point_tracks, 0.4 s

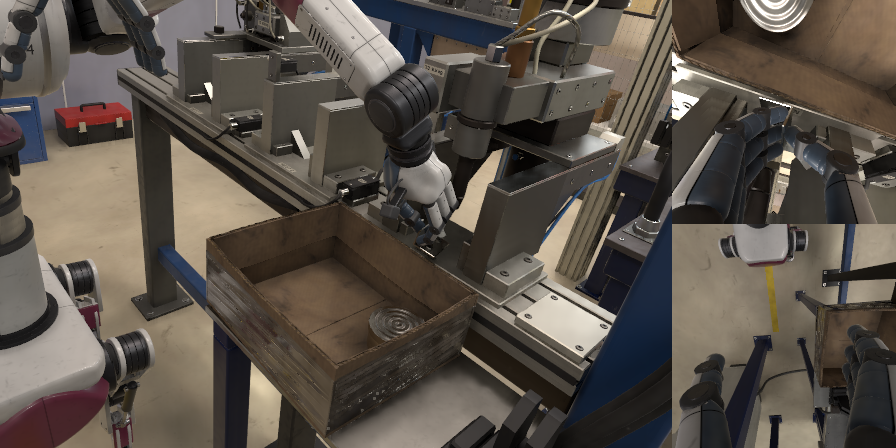R -278 -181 575, -12 86 49, 75 -25 62, 126, tips 0 -75 145, 23 74 147, 0 74 147, -23 74 147. L 139 4 810, 24 68 69, -81 -25 53, 0, tips 0 9 145, 23 -5 146, 0 -7 147, -23 -7 146. Camera 1349, 12 -86 -49
0: (71.2, -61.6, 0.516)
1: (11.6, 64.5, 0.530)
2: (149.2, 57.0, 0.620)
3: (0.000, -0.075, 0.145)
4: (0.023, 0.074, 0.147)
5: (0.000, 0.074, 0.147)
6: (-0.023, 0.074, 0.147)
10: (412.9, 167.7, 0.727)
11: (417.8, 223.6, 0.815)
12: (429.3, 226.9, 0.805)
13: (0.000, 0.009, 0.145)
14: (0.023, -0.005, 0.146)
15: (0.000, -0.007, 0.147)
16: (-0.023, -0.007, 0.146)

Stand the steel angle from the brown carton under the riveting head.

0: (71.5, -61.4, 0.516)
1: (11.8, 64.6, 0.530)
2: (149.3, 57.1, 0.620)
10: (422.1, 175.3, 0.752)
11: (425.9, 228.9, 0.840)
12: (437.1, 232.2, 0.829)
13: (0.000, 0.000, 0.140)
14: (0.023, -0.001, 0.145)
15: (0.000, 0.000, 0.144)
16: (-0.023, -0.002, 0.144)
